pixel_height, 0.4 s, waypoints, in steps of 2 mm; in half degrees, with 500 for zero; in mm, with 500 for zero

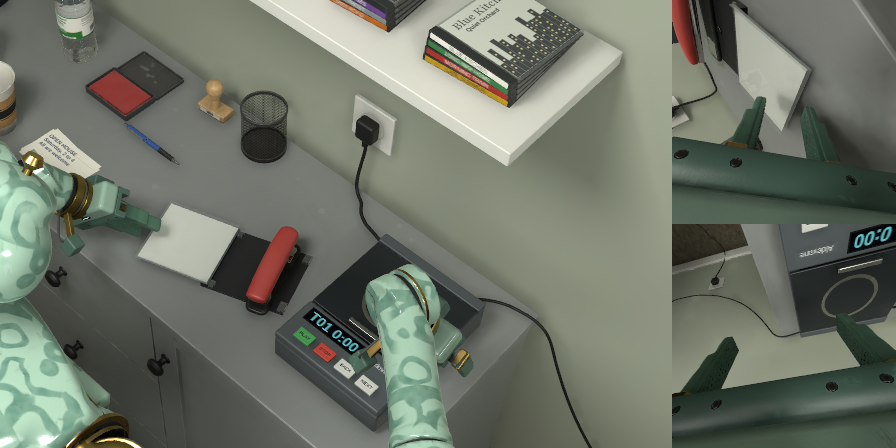R 198 1277 831, 29 90 32, -75 0 66, 110. L -233 1417 1127, 72 68 16, -69 67 28, 40. Camera 2258, 4 78 63, 100 -5 0

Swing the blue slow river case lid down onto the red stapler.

R430341490500500500501 L152229418500499500500
